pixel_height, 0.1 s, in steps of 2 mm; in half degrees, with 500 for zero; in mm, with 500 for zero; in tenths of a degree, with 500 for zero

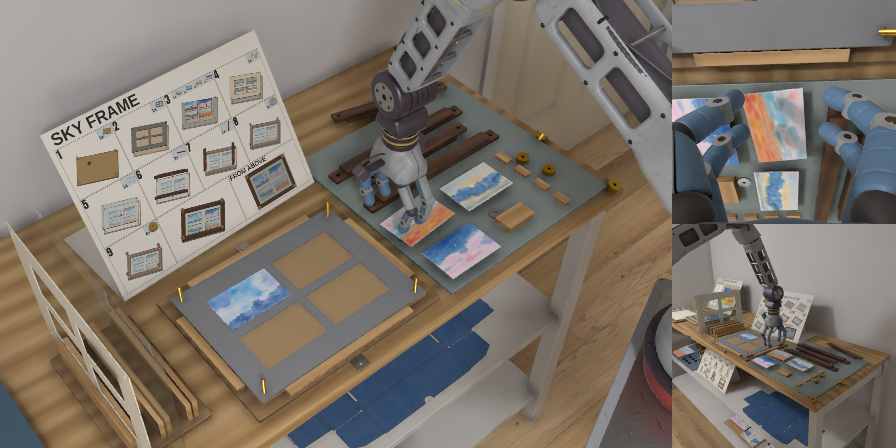R 103 1044 1059, -1 100 0, -63 0 77, 67, tips 18 -42 146, 18 42 147, -18 42 147, -18 -42 147. Base. Camera 1919, 0 72 70, 100 0 0

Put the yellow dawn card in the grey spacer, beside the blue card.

R423192438501499499501t500500500i500500500m500500500r500500500 B500500500
